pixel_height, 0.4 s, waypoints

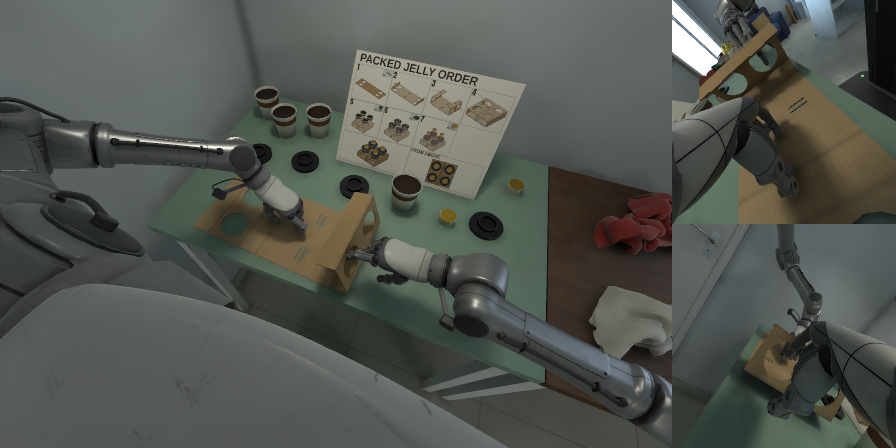R 67 599 269, -48 85 23, -76 -53 36, 51, tips 11 7 134, 16 100 135, 7 47 80, -11 43 72. L -129 661 420, 1 100 0, -90 1 43, 29, tips 15 -20 122, 16 -84 123, 7 -47 81, -11 -43 71. Base. Head 28 57. Camera 668, 0 84 54, 100 0 0

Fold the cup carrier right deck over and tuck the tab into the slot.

R390269082499500500498t500500500i500496501m500500500r500500500 L287228000500500501507t500502501i498490503m500500499r500500499 B500500500
